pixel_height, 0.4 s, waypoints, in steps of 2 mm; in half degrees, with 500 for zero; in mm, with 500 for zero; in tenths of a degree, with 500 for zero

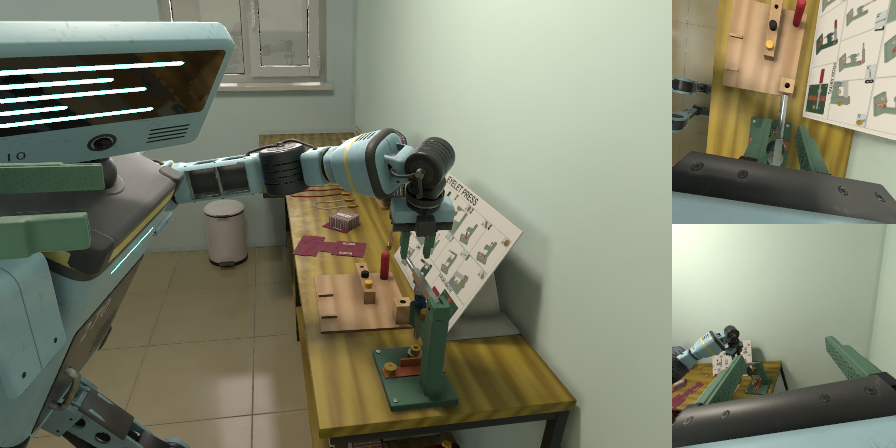R -177 113 302, 93 7 36, 36 -2 -93, 110. L 161 421 838, -1 96 28, 100 -1 6, 35. Base. Camera 1431, 0 40 92, 100 -1 0

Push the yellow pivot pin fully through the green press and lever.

R077199659 L413237508513557495500 B500500500
